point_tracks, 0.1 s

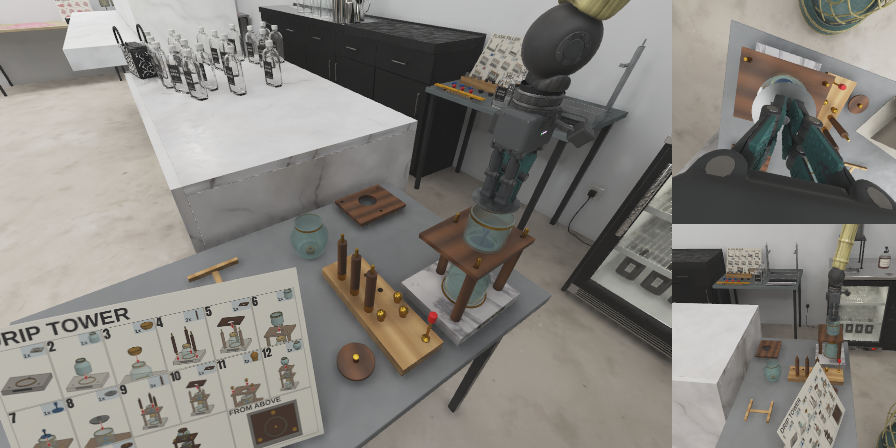R 293 -61 555, 0 77 64, -84 35 -42, 8. Camera 1382, 0 -77 -64
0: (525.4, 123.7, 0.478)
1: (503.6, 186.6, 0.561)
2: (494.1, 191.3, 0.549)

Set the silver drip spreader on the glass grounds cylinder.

0: (525.4, 130.2, 0.484)
1: (503.1, 192.1, 0.565)
2: (496.3, 195.6, 0.557)
